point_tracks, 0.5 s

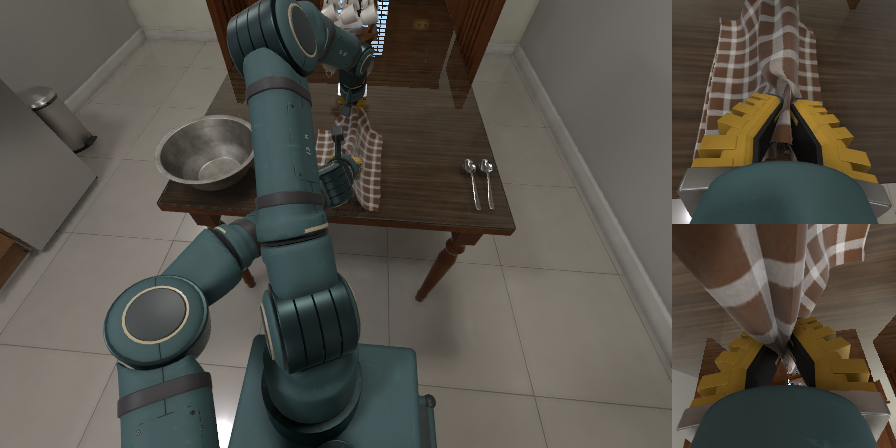R 47 -356 858, 3 16 99, -100 -7 4, 2. L 27 -151 718, 19 -40 89, 98 18 -13, 2. Head -85 56. Camera 1408, 0 -56 -83
0: (351.9, 76.3, 0.740)
1: (354.7, 103.1, 0.858)
2: (347.1, 102.7, 0.859)
10: (337.0, 174.5, 0.611)
11: (350.2, 162.9, 0.717)
12: (341.4, 161.5, 0.719)
head: (-1.485, 0.978)

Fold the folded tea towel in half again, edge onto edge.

0: (362.5, 42.8, 0.663)
1: (365.1, 77.5, 0.780)
2: (356.7, 76.9, 0.782)
10: (330.7, 150.3, 0.542)
11: (355.7, 139.3, 0.639)
12: (346.3, 136.7, 0.644)
head: (-1.482, 0.976)
